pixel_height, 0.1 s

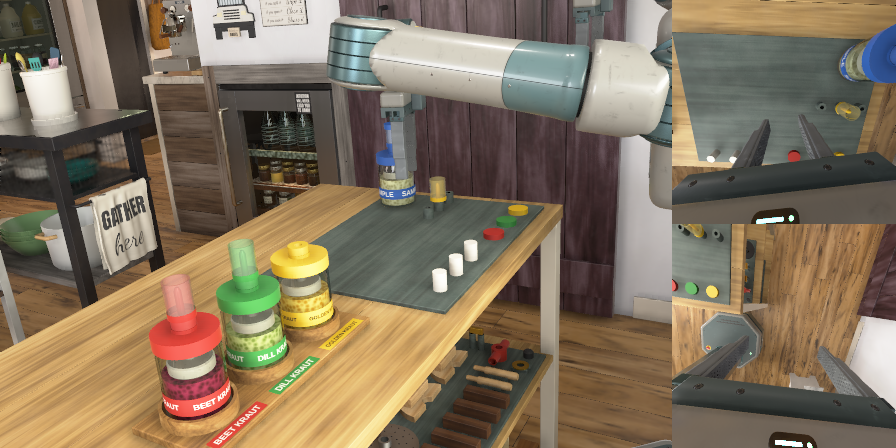R 564 255 1621, 0 100 0, 53 0 85, 128. L 106 382 1357, 0 100 -1, 37 1 93, 53. Base. Camera 532, -3 34 94, 100 10 0

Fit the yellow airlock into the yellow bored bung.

R588066277 L421166132501510500500 B500500500
